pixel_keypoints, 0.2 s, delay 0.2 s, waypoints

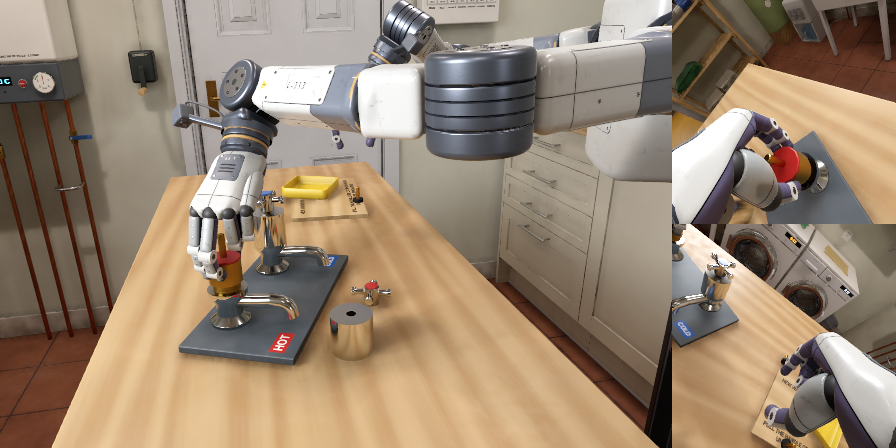R 35 -155 969, 4 94 35, -99 8 -11, 25, tips 15 19 124, 15 75 126, 7 44 74, -10 40 66, -21 40 59. L -144 48 663, 3 93 36, 27 -35 90, 35, tips 12 -21 124, 24 -71 125, 6 -71 125, -10 -42 56, -22 -41 51. Base. Camera 368, -4 -94 -35

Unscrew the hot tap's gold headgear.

R516276500531375500504377500t500500500i500500500m500500500r500500500l500500499 L376418503387546493390563512t504477494i499511497m499511496r500500500l500500500 B500500500
